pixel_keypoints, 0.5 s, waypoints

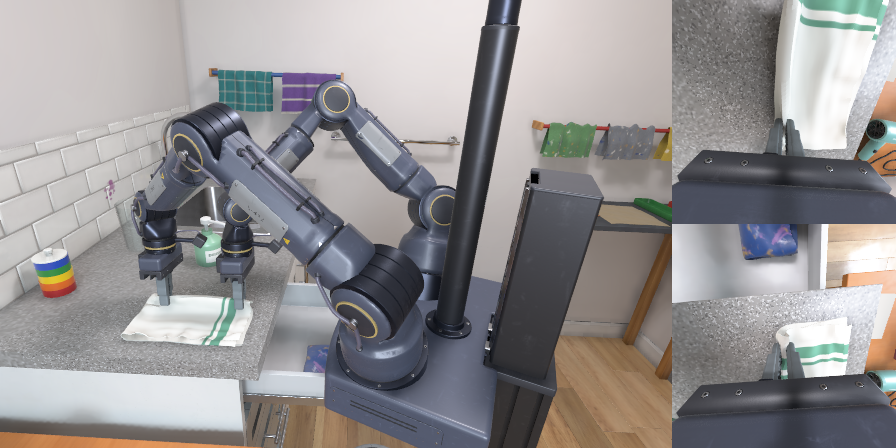R -220 179 865, -3 96 29, -3 28 -96, 7. L -391 172 868, -4 95 30, -3 29 -96, 4. Base. Camera 1451, 3 -92 -39

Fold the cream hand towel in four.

R404540510409603531401623487 L327536509327617493337600525 B500500500
